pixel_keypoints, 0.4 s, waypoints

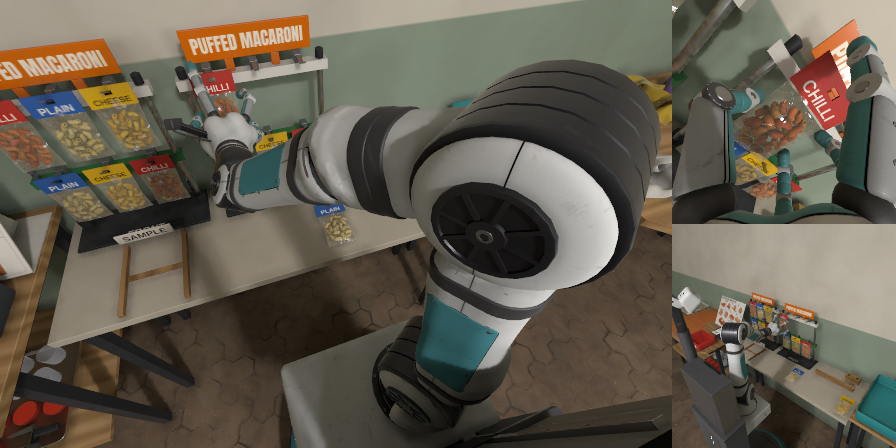R -236 -236 637, -32 -71 62, 95 -26 19, 82, tips 0 -49 147, 98 -32 140, 29 40 147, -29 39 146, -98 -31 141. Base. Camera 680, 0 -61 -79

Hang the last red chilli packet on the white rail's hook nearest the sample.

R391374517364337518405326514t500504500i500500500m499497500r501498500l499499500 B500500500
